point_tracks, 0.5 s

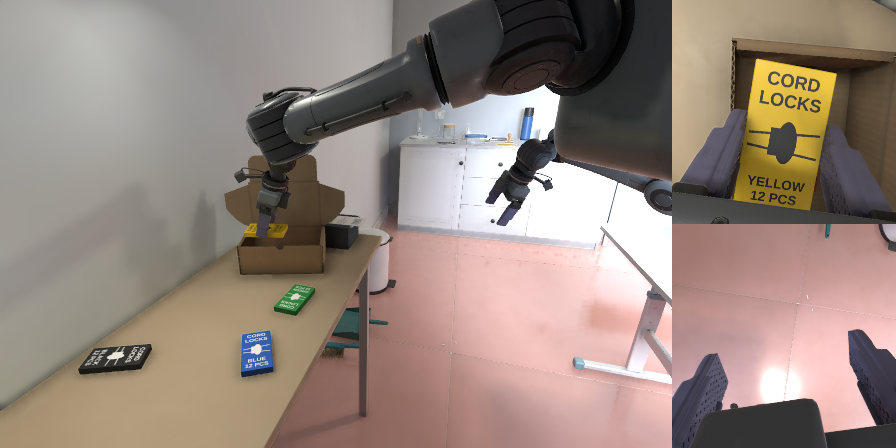R 504 -41 1144, -21 72 66, -3 -68 74, 94. L -192 8 990, -27 84 47, 13 -45 88, 55. Base. Camera 478, -2 -94 -35
0: (516.2, 179.2, 1.065)
1: (502.2, 222.1, 1.102)
2: (489.5, 198.4, 1.186)
10: (272.8, 186.8, 0.934)
11: (268.4, 220.0, 1.023)
12: (260.2, 232.6, 0.957)
base: (0.000, 0.000, 0.000)

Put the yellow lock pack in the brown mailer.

0: (516.5, 179.2, 1.065)
1: (502.5, 222.1, 1.102)
2: (489.7, 198.4, 1.186)
10: (294.0, 209.3, 1.006)
11: (285.8, 241.7, 1.083)
12: (282.0, 252.5, 1.016)
